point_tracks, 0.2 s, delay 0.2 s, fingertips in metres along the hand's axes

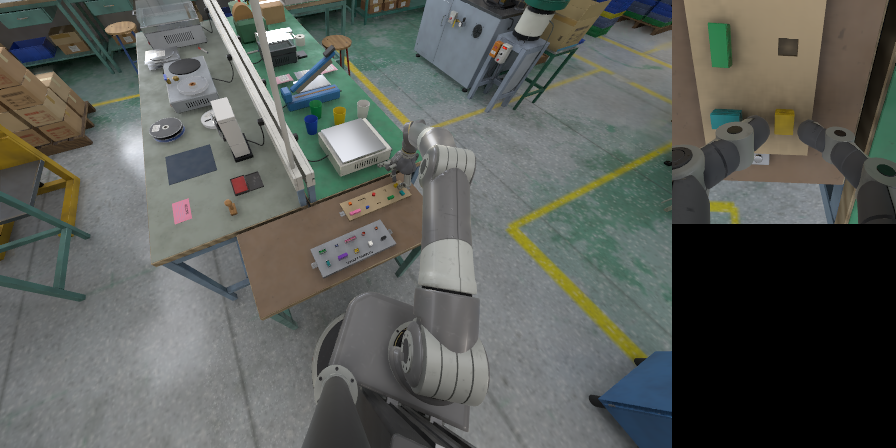R 298 -204 1086, 0 50 87, -43 -78 45, 23, tips 0 -24 176, 30 124 158, 0 22 178, -30 124 157. Base. Head 20 60. Camera 884, 0 -50 -87
0: (403.1, 162.8, 0.982)
1: (399.0, 184.1, 1.076)
2: (394.1, 177.9, 1.096)
3 thumb: (0.000, -0.024, 0.176)
4 index: (0.030, 0.124, 0.158)
5 middle: (0.000, 0.022, 0.178)
6 ring: (-0.030, 0.124, 0.157)
base: (0.000, 0.000, 0.000)
head: (0.351, 1.048)

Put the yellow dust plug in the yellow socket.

0: (402.2, 164.6, 0.992)
1: (397.0, 183.8, 1.092)
2: (394.7, 181.0, 1.101)
3 thumb: (0.000, -0.015, 0.176)
4 index: (0.030, 0.125, 0.157)
5 middle: (0.000, 0.014, 0.178)
